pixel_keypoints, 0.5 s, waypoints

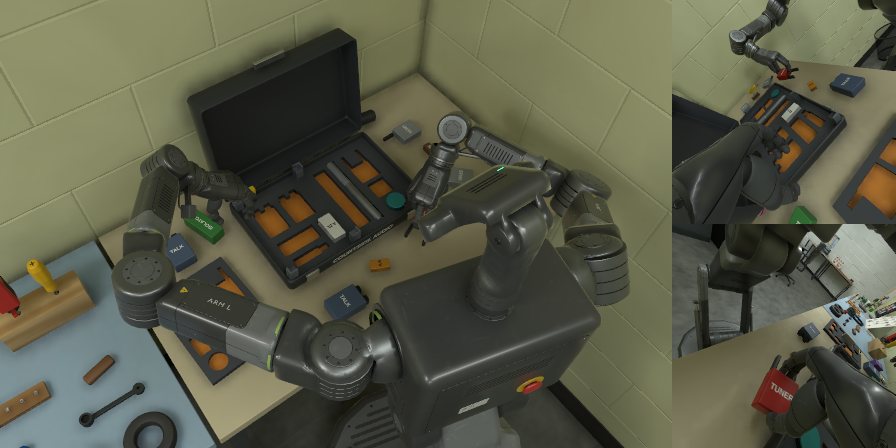R 220 -22 1469, 0 57 82, -52 70 -48, 55, tips 15 11 124, 23 81 125, 7 81 125, -10 41 58, -21 40 53. L -227 -18 1370, 0 57 82, -94 29 -20, 44, tips 15 -17 125, 24 -76 125, 6 -76 125, -10 -40 66, -22 -40 59. Base. Camera 1268, 0 -57 -82

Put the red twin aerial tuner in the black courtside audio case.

R564390530572438516548440539t501521497i499489499m500489498r500502498l500501498 L389436500384493500409482500t500500500r500500500l500500499 B500500500
